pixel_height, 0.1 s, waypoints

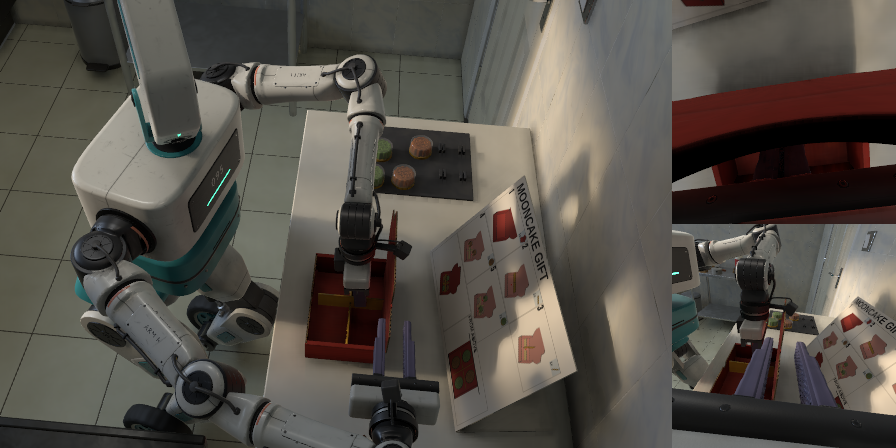R 133 981 541, 8 26 96, 100 0 -9, 30. L 96 1190 724, 9 100 -1, -8 0 -100, 2. Base. Camera 1256, 3 79 61, 100 -4 0

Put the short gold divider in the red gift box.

R393329275499500500500 L359299063500500500498
